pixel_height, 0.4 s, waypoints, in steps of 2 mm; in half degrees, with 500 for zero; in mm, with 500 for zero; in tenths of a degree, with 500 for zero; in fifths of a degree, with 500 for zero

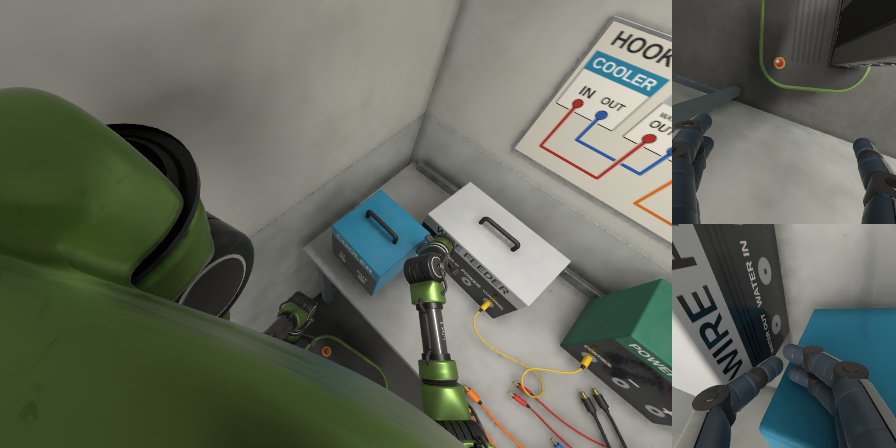R 297 793 362, 15 87 46, -76 40 -51, 2, tips 0 -9 145, 12 8 147, -12 11 147. L -145 1085 130, 1 100 1, -54 1 -84, 126, tips 0 75 145, 12 -74 147, -12 -74 147. Base. Head 32 61. Camera 1829, 0 87 49, 100 0 0

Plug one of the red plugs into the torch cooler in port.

R427238524505497502498t500499500i500500500m500481491 L297335372500500500500 B500500500
